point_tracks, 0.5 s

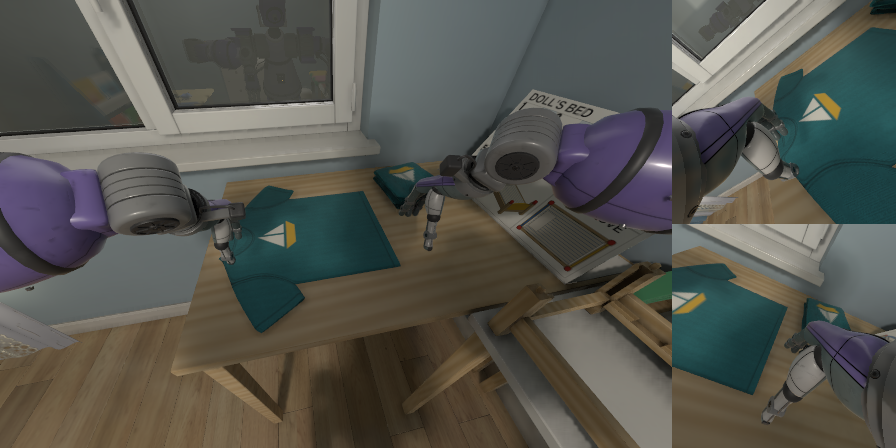R 165 4 464, -19 82 54, -12 -57 81, 96, tips 15 -12 123, 21 106 124, 4 106 125, -13 107 122. L -206 43 447, 0 74 67, 20 66 -72, 50, tips 15 -15 124, 21 -79 126, 4 -79 125, -12 -80 122. Base. Head -12 42. Camera 1186, 0 -74 -67
0: (440.3, 170.3, 0.399)
1: (427.4, 243.0, 0.417)
2: (404.1, 210.4, 0.511)
3: (0.015, -0.012, 0.123)
4: (0.021, 0.106, 0.124)
5: (0.004, 0.106, 0.125)
6: (-0.013, 0.107, 0.122)
10: (209.0, 195.1, 0.367)
11: (229.3, 258.0, 0.422)
12: (234.0, 232.5, 0.473)
13: (0.015, -0.015, 0.124)
14: (0.021, -0.079, 0.126)
15: (0.004, -0.079, 0.125)
16: (-0.012, -0.080, 0.122)
base: (0.000, 0.000, 0.000)
head: (-0.201, 0.740)

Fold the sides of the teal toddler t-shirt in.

0: (393.6, 175.5, 0.411)
1: (393.0, 243.6, 0.447)
2: (374.6, 208.7, 0.532)
10: (208.8, 194.9, 0.366)
11: (229.2, 257.8, 0.422)
12: (233.9, 232.3, 0.472)
